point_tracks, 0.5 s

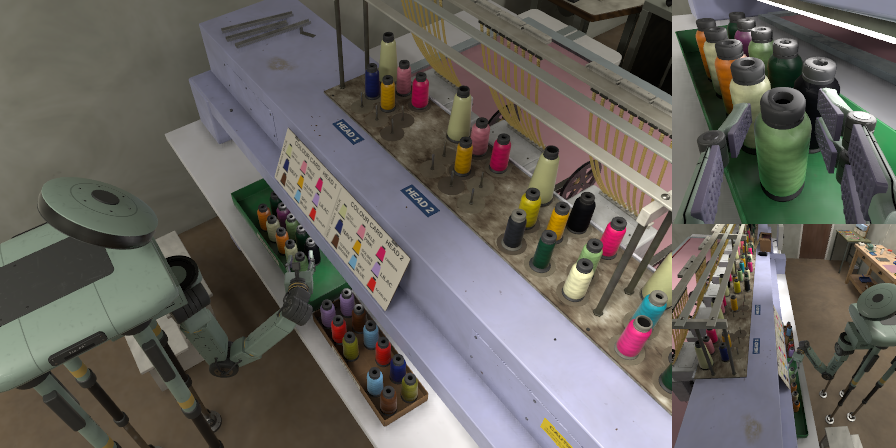R -115 116 1867, -1 -56 83, 100 -7 -4, 55. Base. Camera 1561, -7 -66 -75
0: (298.0, 282.2, 1.768)
1: (288.2, 259.3, 1.869)
2: (311.2, 257.8, 1.866)
base: (0.000, 0.000, 0.000)

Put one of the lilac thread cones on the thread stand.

0: (295.7, 280.8, 1.712)
1: (287.2, 257.3, 1.814)
2: (309.9, 256.3, 1.811)
